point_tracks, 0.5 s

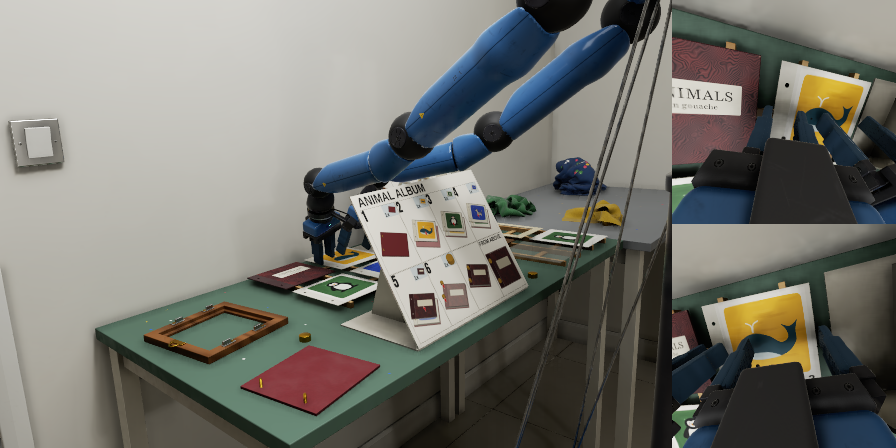R 52 64 1556, -26 88 40, 71 -10 69, 94. L -31 85 1478, 5 84 55, 68 -43 60, 33. Base. Camera 433, -5 -98 -21
0: (365.2, 207.7, 1.509)
1: (339.0, 248.1, 1.517)
2: (366.8, 242.9, 1.596)
10: (320.4, 217.1, 1.412)
11: (330.0, 250.1, 1.493)
12: (316.5, 259.3, 1.462)
base: (0.000, 0.000, 0.000)

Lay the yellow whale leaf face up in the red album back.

0: (364.6, 211.8, 1.500)
1: (338.3, 252.5, 1.509)
2: (366.3, 246.9, 1.588)
10: (322.6, 221.1, 1.410)
11: (332.0, 254.0, 1.492)
12: (318.5, 263.2, 1.460)
